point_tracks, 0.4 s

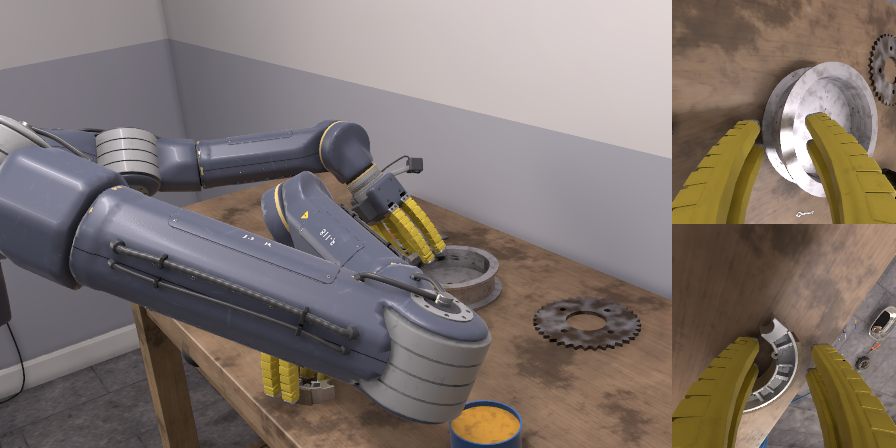R -49 216 1072, -2 98 22, -58 17 -80, 51. L 150 57 1357, 62 78 8, 39 -22 -89, 45. Camera 616, -10 -92 -38
0: (299.2, 299.0, 1.045)
1: (314.6, 376.1, 1.100)
2: (281.8, 393.7, 1.043)
10: (380.4, 201.1, 1.348)
11: (433.3, 253.3, 1.328)
12: (414.4, 260.4, 1.387)

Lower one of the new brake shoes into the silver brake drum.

0: (299.0, 300.1, 1.045)
1: (306.5, 381.5, 1.086)
2: (290.1, 390.2, 1.058)
10: (381.1, 201.8, 1.349)
11: (428.1, 256.1, 1.347)
12: (420.7, 258.9, 1.370)
